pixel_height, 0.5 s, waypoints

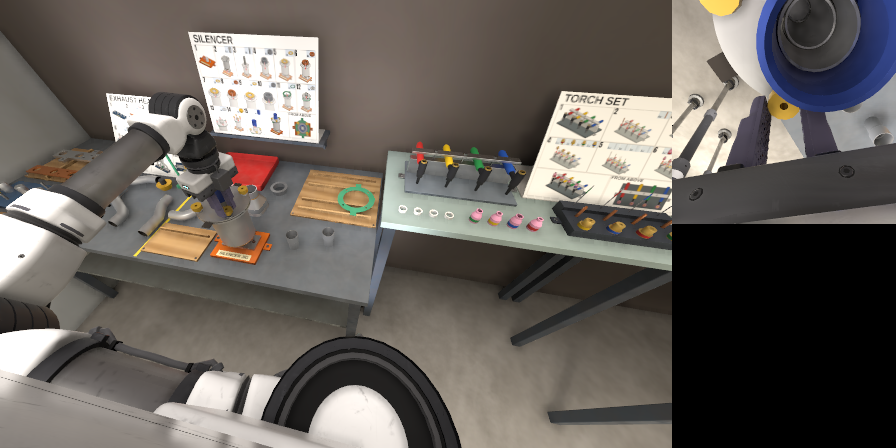R -271 397 403, 0 100 0, 42 0 91, 25. Base. Head 11 49. Camera 610, 0 75 66, 100 0 0

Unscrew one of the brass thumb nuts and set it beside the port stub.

R224207214500362501476 B500500500 E500500
